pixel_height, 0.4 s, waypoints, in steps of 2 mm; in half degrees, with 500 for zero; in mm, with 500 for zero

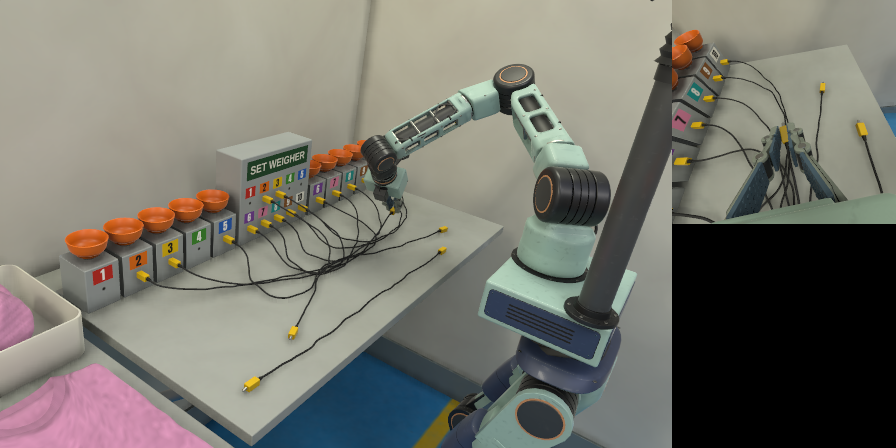R 227 595 1425, 30 71 64, 91 0 -42, 13. Camera 1518, 5 42 90, 99 -11 0

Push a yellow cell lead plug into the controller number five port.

R374197469500450500487
